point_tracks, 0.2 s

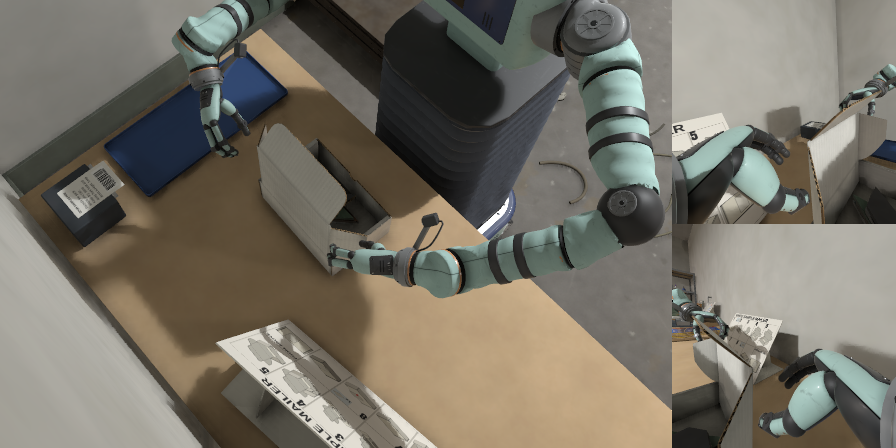R -185 -158 1365, 58 66 49, -35 74 -58, 44, tips 13 12 104, 17 68 105, 4 68 105. L 23 42 1275, -40 -23 89, 91 -17 37, 44, tips 13 -11 104, 18 -68 105, 4 -68 105. Base. Camera 2194, 1 -40 -92
0: (195.7, 93.1, 1.307)
1: (245.0, 129.0, 1.383)
2: (230.6, 151.4, 1.347)
3: (0.013, 0.012, 0.104)
4: (0.017, 0.068, 0.105)
5: (0.004, 0.068, 0.105)
10: (378.9, 265.6, 1.169)
11: (364.2, 243.1, 1.287)
12: (331.7, 249.7, 1.263)
13: (0.013, -0.011, 0.104)
14: (0.018, -0.068, 0.105)
15: (0.004, -0.068, 0.105)
base: (0.000, 0.000, 0.000)

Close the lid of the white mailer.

0: (195.1, 93.2, 1.308)
1: (244.6, 129.0, 1.384)
2: (230.0, 151.4, 1.347)
3: (0.013, 0.011, 0.104)
10: (373.7, 270.2, 1.170)
11: (362.4, 244.7, 1.287)
12: (329.3, 250.9, 1.266)
